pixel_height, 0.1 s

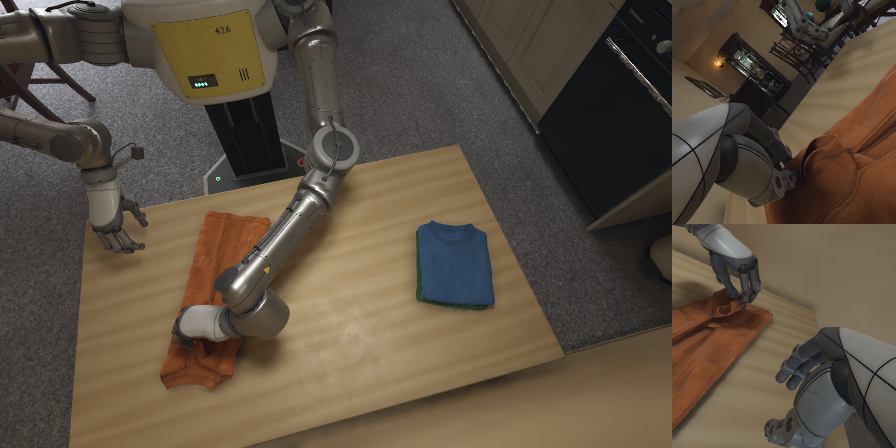R -458 758 355, 14 99 -4, -4 -4 -100, 43, tips 14 21 134, 25 81 135, 7 81 135, -11 82 131. L -302 809 137, -34 92 -18, 94 33 -10, 0, tips 18 -48 132, 24 -63 135, 6 -60 135, -11 -57 132. Base. Camera 871, 0 89 45, 100 0 0

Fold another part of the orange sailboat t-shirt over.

R139232113t500500500i500499500m500499500r500499500 L197331061t500488495i498511496m500504499r500499500 B500500500
